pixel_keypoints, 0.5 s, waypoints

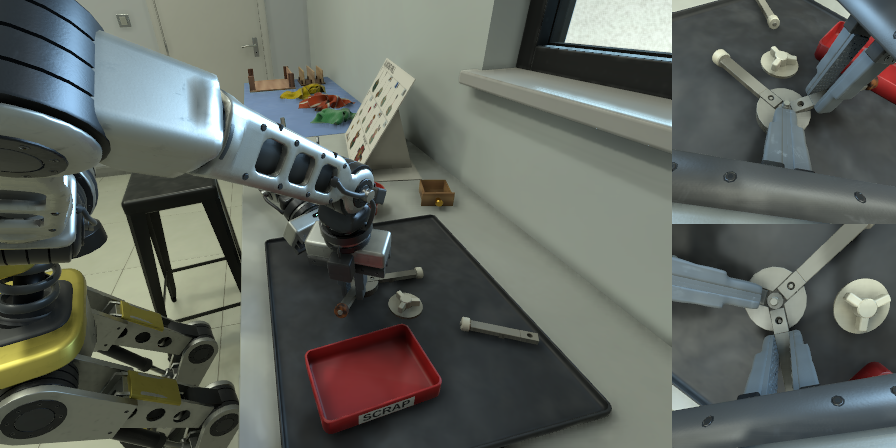R 28 104 544, 10 73 68, 94 15 -30, 13. L 25 75 595, 62 73 -28, -72 39 -57, 0. Base. Camera 414, -4 -84 -53

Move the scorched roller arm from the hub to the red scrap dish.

R504550458510600493523603500 L472501512507582523515574523 B500500500
